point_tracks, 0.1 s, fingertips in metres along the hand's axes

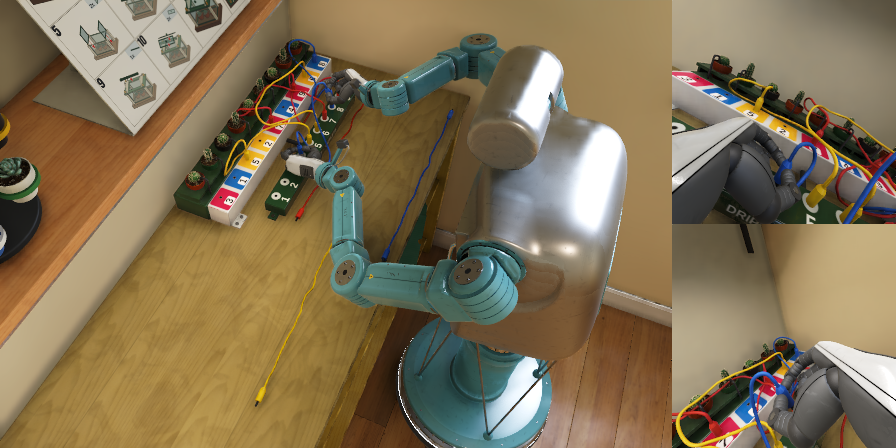R -27 -335 1574, -82 27 51, 7 -82 56, 2, tips 18 35 106, 19 57 108, 7 45 63. L -95 -199 1604, -9 -54 84, 99 -11 3, 1, tips 19 -35 106, 18 -57 108, 7 -45 63. Base. Camera 2035, 0 -58 -81
0: (363.8, 74.7, 1.514)
1: (324.3, 96.1, 1.568)
2: (325.0, 90.3, 1.580)
3 thumb: (0.018, 0.035, 0.106)
4 index: (0.019, 0.057, 0.108)
5 middle: (0.007, 0.045, 0.063)
10: (300.5, 168.5, 1.503)
11: (302.8, 146.8, 1.604)
12: (294.8, 147.7, 1.603)
13 thumb: (0.019, -0.035, 0.106)
14 index: (0.018, -0.057, 0.108)
15 middle: (0.007, -0.045, 0.063)
base: (0.000, 0.000, 0.000)

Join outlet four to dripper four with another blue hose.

0: (363.7, 74.5, 1.514)
1: (324.3, 95.8, 1.569)
2: (324.9, 90.4, 1.580)
3 thumb: (0.018, 0.043, 0.103)
4 index: (0.021, 0.048, 0.102)
10: (301.3, 169.3, 1.505)
11: (303.5, 147.7, 1.606)
12: (295.8, 148.6, 1.605)
13 thumb: (0.021, -0.053, 0.096)
14 index: (0.023, -0.040, 0.095)
15 middle: (0.007, -0.045, 0.062)
